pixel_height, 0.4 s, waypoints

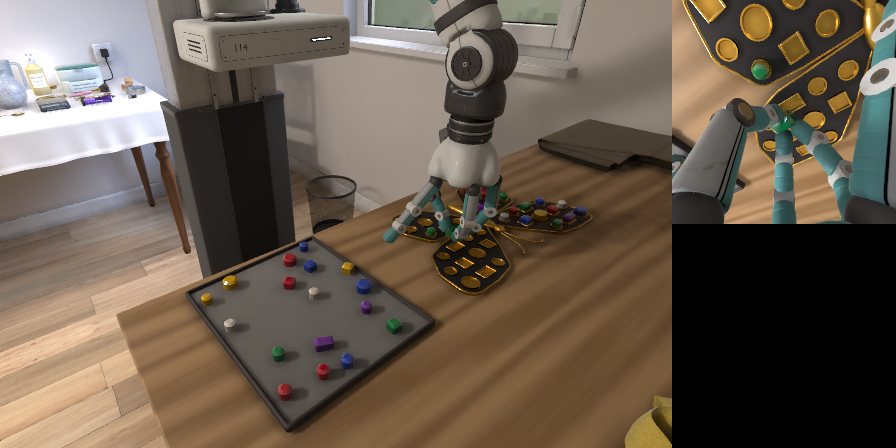R 182 338 544, 0 100 0, 63 0 -78, 13, tips 0 -15 147, 107 -35 135, 9 12 146, -8 12 147, -110 -36 132. Camera 385, -1 52 86, 100 2 0

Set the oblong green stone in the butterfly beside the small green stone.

R458229040499503499496t500502499i503499497m499499499r501498499l500500500
